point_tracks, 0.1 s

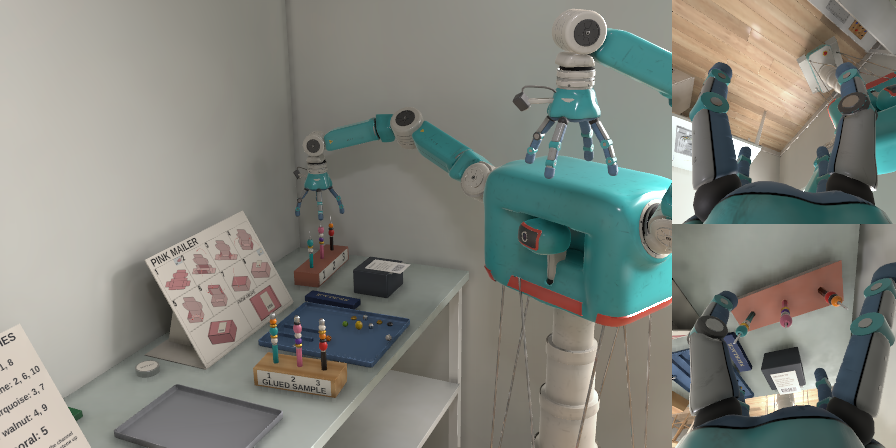R -50 -39 2338, 5 95 32, 100 -6 4, 122, tips 0 -67 124, 96 0 109, 0 68 124, -93 0 112. L 390 -102 1263, 3 95 31, -75 -18 64, 126, tips 0 73 123, 73 0 123, 0 -73 123, -73 0 123. Base. Camera 1713, -4 -95 -31
0: (316.6, 172.7, 2.300)
1: (295.8, 211.8, 2.335)
2: (341.6, 208.9, 2.341)
3: (0.000, -0.067, 0.124)
4: (0.096, 0.000, 0.109)
5: (0.000, 0.068, 0.124)
6: (-0.093, 0.000, 0.112)
10: (573.8, 89.8, 1.226)
11: (529.1, 156.5, 1.310)
12: (611.9, 168.1, 1.216)
13: (0.000, 0.073, 0.123)
14: (0.073, 0.000, 0.123)
15: (0.000, -0.073, 0.123)
16: (-0.073, 0.000, 0.123)
base: (0.000, 0.000, 0.000)

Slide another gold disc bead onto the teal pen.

0: (318.7, 174.5, 2.274)
1: (300.9, 214.9, 2.300)
2: (340.6, 210.4, 2.323)
3: (0.000, -0.057, 0.123)
5: (0.000, 0.058, 0.123)
6: (-0.096, 0.000, 0.108)
10: (573.9, 89.9, 1.225)
11: (529.2, 156.6, 1.309)
12: (612.1, 168.2, 1.216)
